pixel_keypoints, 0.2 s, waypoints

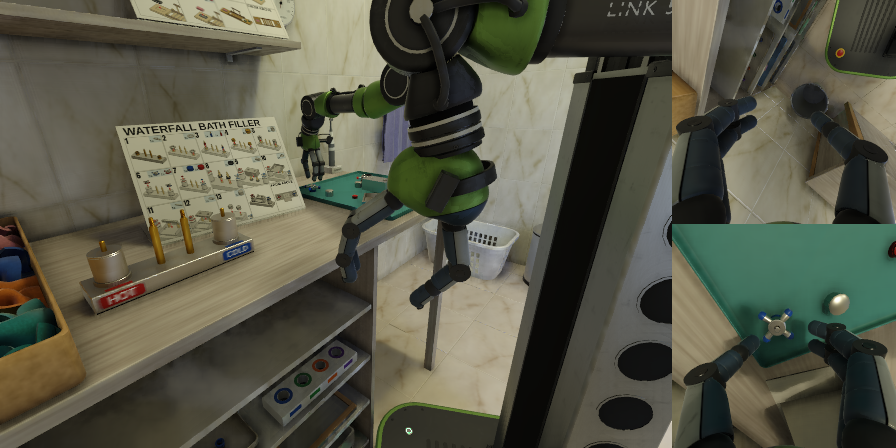R -82 -171 1124, 6 95 31, 50 23 -83, 53, tips 0 -36 146, 12 34 147, -12 35 146. L 54 59 343, -34 84 42, 91 40 -6, 60, tips 0 39 145, 12 -38 146, -12 -38 146. Base. Camera 314, -2 -93 -36

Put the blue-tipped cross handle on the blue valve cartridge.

R474379505472429500480432509t500505499i500496500m500496500 L603430500586605500513557500t500500500i500499500m500499500
